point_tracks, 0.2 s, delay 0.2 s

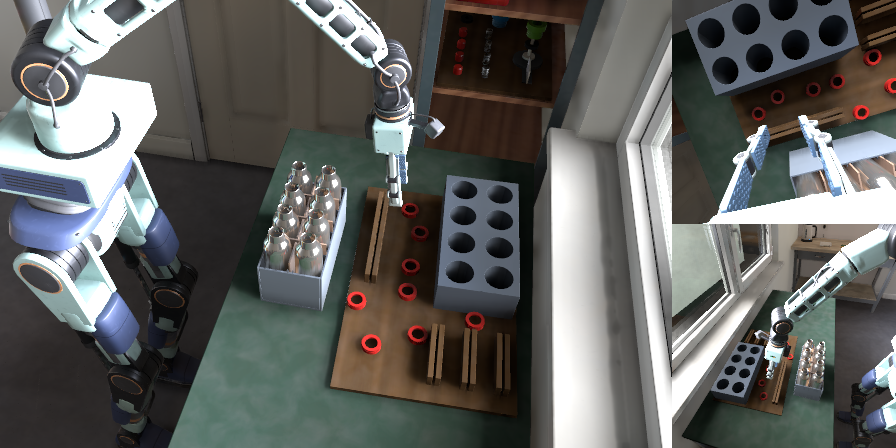R 123 -76 1339, 12 68 72, -22 73 -65, 53. Base. Camera 1101, 1 -66 -75
0: (393.6, 137.7, 1.253)
1: (400.0, 172.0, 1.363)
2: (393.9, 197.6, 1.315)
base: (0.000, 0.000, 0.000)

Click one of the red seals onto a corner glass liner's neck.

0: (425.8, 165.7, 1.295)
1: (423.4, 196.1, 1.408)
2: (416.0, 221.3, 1.361)
